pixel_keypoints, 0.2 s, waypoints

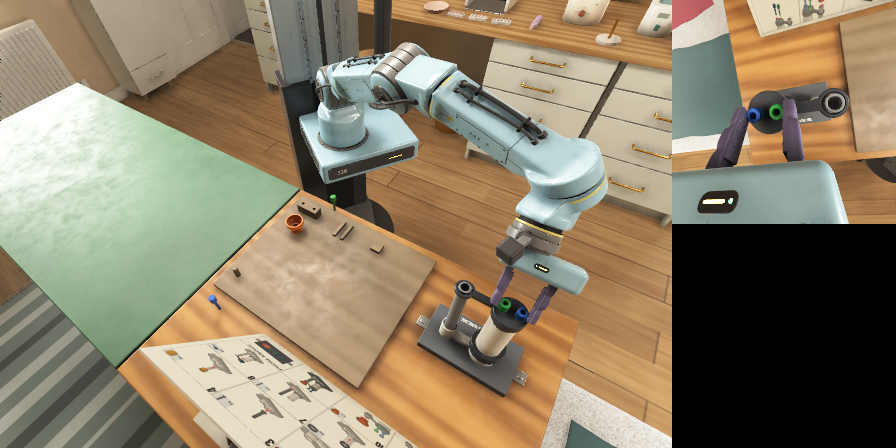R 246 111 523, -32 91 26, -81 -41 42, 41. Camera 701, -8 -63 -77

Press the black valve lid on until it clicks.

R701501500681622504646597496
